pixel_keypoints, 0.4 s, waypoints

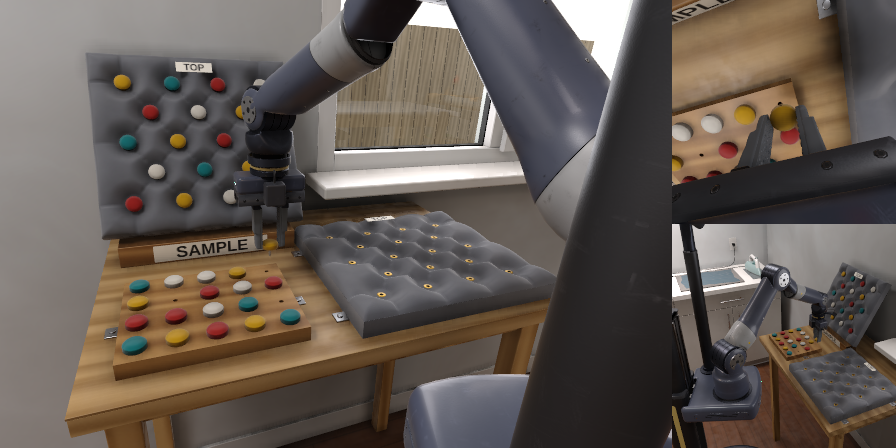R -117 27 724, -6 93 37, 93 -9 37, 28. Base. Camera 359, 5 -93 -37

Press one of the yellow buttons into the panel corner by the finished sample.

R488391647476480642495478635 B500500500
